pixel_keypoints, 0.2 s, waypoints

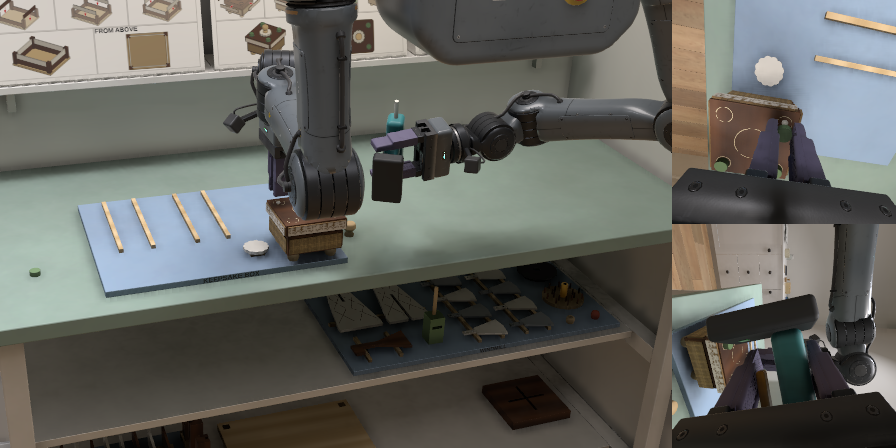R 73 -108 1704, -94 21 -26, 0 -77 -63, 52. L -99 -66 1768, -4 89 45, -34 -43 83, 17. Base. Camera 1630, 4 -90 -44

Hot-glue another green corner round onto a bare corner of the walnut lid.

R607383500542426499543378501 L444357503441448501445456506 B500500500
